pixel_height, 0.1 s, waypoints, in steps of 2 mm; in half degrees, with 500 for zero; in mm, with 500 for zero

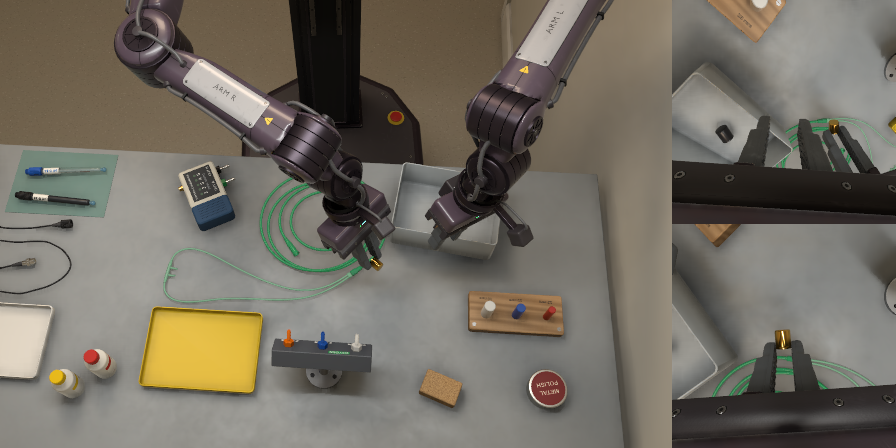R 33 1070 441, 26 93 -24, -68 0 -74, 15. L 151 1013 450, -23 97 -7, -82 -23 -53, 28. Camera 1950, -2 91 42, 100 2 0

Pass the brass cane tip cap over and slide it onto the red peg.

R366250448501501501485 L443235470500502502500
